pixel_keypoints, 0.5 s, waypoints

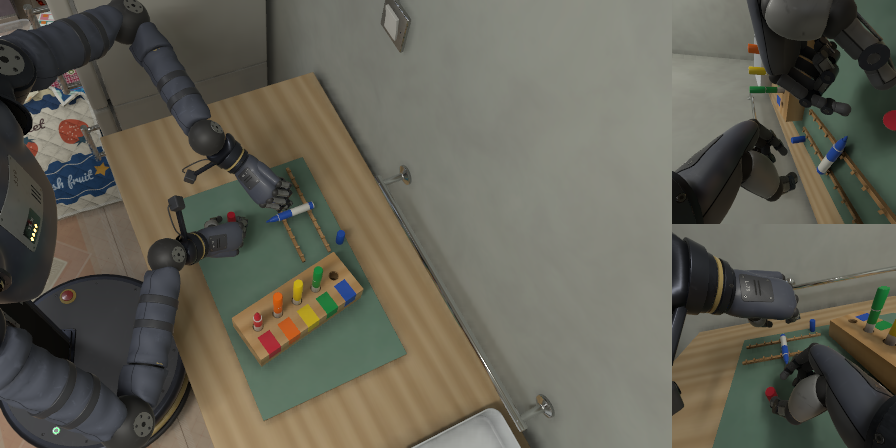R -241 -9 1363, -9 -30 95, 100 0 10, 16, tips 15 25 124, 16 69 125, 6 43 74, -10 40 66, -21 39 60. L -117 -65 1357, 57 8 82, -44 -81 38, 16, tips 15 -25 124, 15 -69 125, 6 -43 74, -10 -40 66, -21 -39 60. Base. Camera 1302, 9 -46 -88

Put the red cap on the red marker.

R391514537386489534404489534t500500500i500500500r500500500l500500500 L410445500445448499449463501t500500500i500501500m500500500l500500500 B500500500
